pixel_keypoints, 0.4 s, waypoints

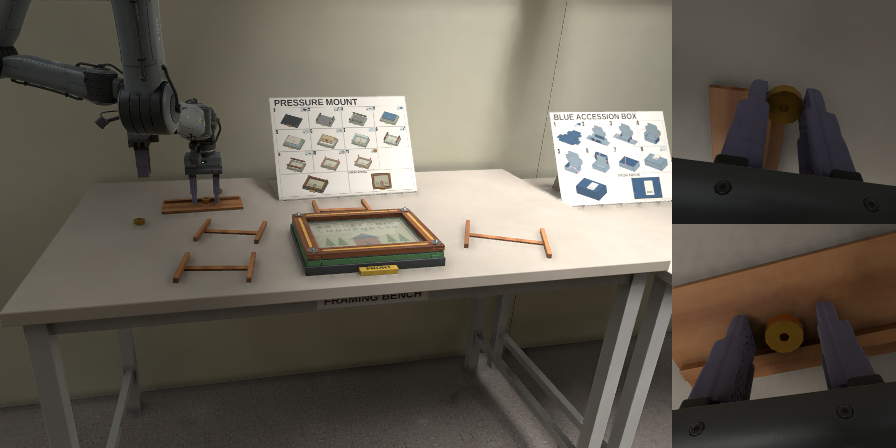R -351 -69 1403, -3 93 36, -98 5 -21, 47. L -505 -140 1369, -3 93 37, -21 -36 91, 26. Base. Camera 485, 3 -93 -37

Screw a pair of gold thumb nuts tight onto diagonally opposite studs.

R367395500375460497365461503 L304352500309418492309421508
